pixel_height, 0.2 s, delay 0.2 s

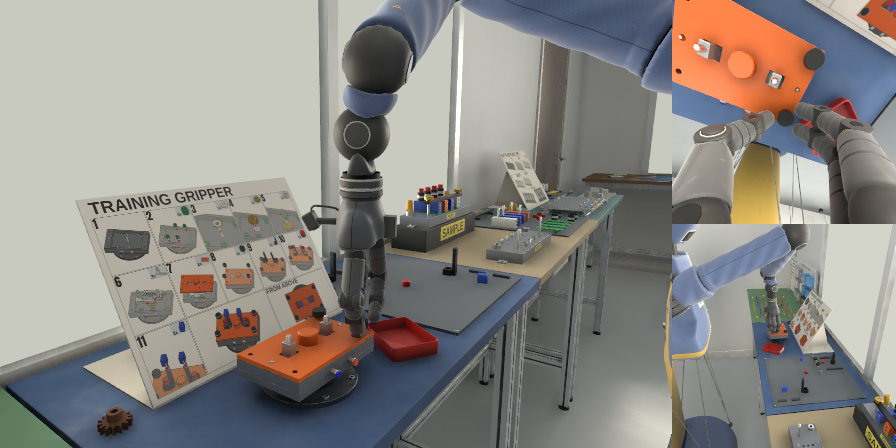R 35 260 643, 0 100 3, 28 -3 96, 25, tips 0 -24 177, 15 23 178, -15 23 178. Base. Camera 342, 0 19 98, 100 1 0

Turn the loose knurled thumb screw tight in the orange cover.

R361314081501410500501t500499500i500500500m500500500 B500500500
